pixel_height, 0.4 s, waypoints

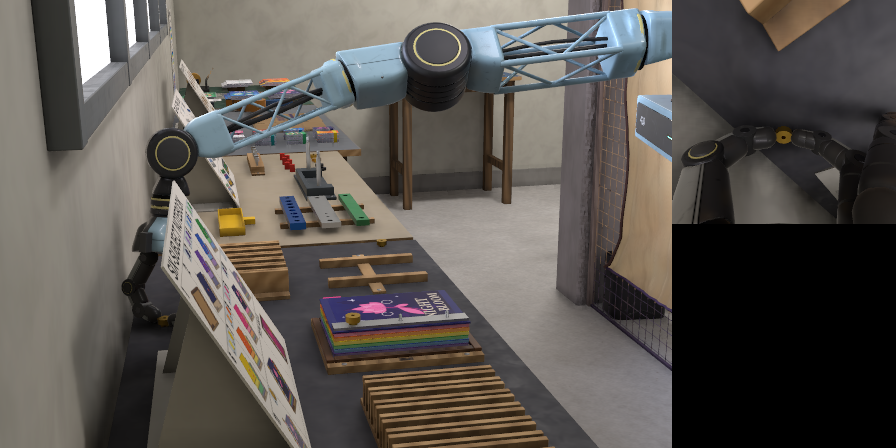R -294 519 1356, -8 98 -17, 90 0 -44, 17, tips 0 -22 159, 30 123 159, 0 19 161, -30 125 157. Camera 526, -1 26 97, 100 2 0

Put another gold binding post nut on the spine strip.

R163319010500500500484t500503497i500491508m500493496r500490508
